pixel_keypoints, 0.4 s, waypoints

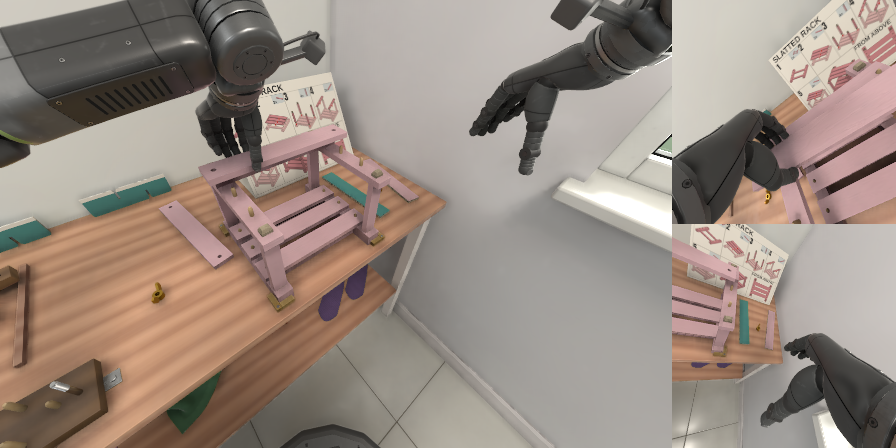R 252 -121 376, -3 70 71, -17 -71 69, 96, tips 15 -12 123, 21 106 124, 4 106 125, -13 107 122, -28 104 102. L -156 -122 439, -5 68 73, 62 59 -52, 44, tips 14 -16 124, 22 -75 125, 4 -75 125, -13 -75 121, -27 -72 110. Base. Camera 1263, 3 -70 -71

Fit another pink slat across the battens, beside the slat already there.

R711241499 L411298525432414531419395512t501471493i499515497m500508498r500504499l500500500 B500500500
